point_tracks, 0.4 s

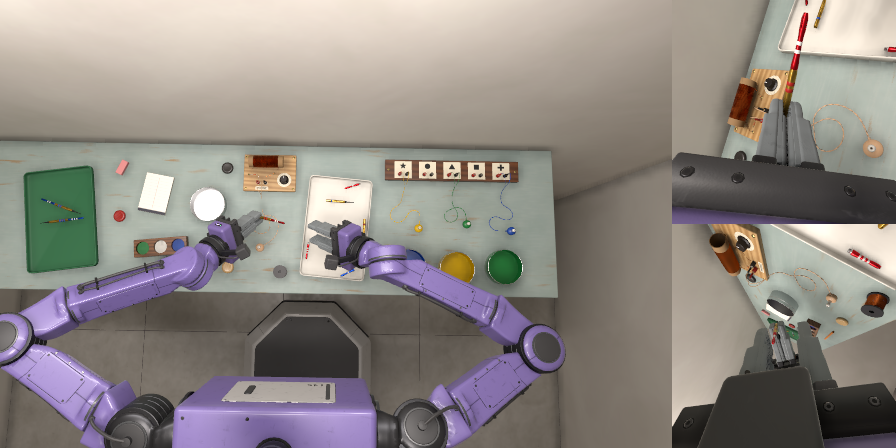R -46 20 1027, -73 -28 62, 8 87 49, 28. L -196 -14 1064, 53 -52 67, 11 83 55, 6. Base. Camera 1169, 1 -13 -99
0: (354.1, 247.9, 0.952)
1: (314.2, 222.6, 1.015)
2: (316.3, 240.3, 1.039)
10: (219.0, 244.5, 0.983)
11: (255.1, 221.5, 1.071)
12: (252.8, 212.7, 1.057)
base: (0.000, 0.000, 0.000)

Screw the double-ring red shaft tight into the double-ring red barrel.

0: (353.8, 252.2, 0.943)
1: (314.7, 235.8, 1.022)
2: (328.9, 243.3, 1.051)
10: (165.6, 238.9, 0.955)
11: (203.7, 222.1, 1.057)
12: (202.1, 214.4, 1.049)
